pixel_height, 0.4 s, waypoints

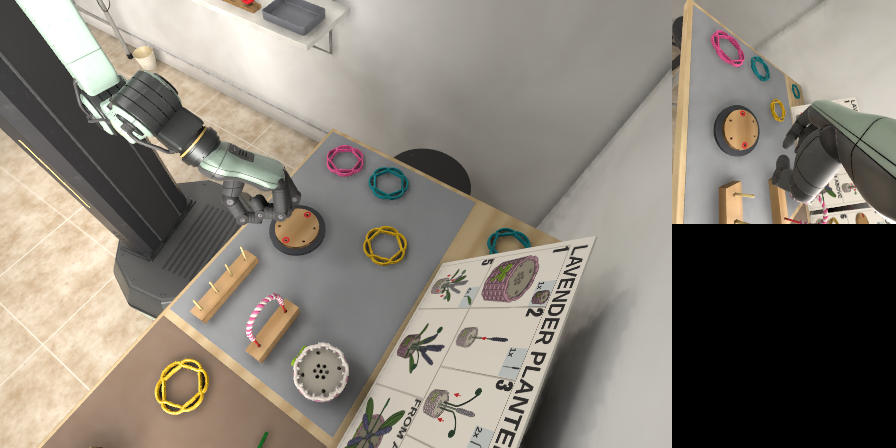R -132 588 349, 7 89 -44, 99 -1 15, 4, tips 22 40 129, 24 73 130, 8 52 87, -13 48 79. Camera 700, -2 86 51, 100 2 0

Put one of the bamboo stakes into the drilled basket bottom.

R239241096500504501500t500500500i500500500m500500502r500500500
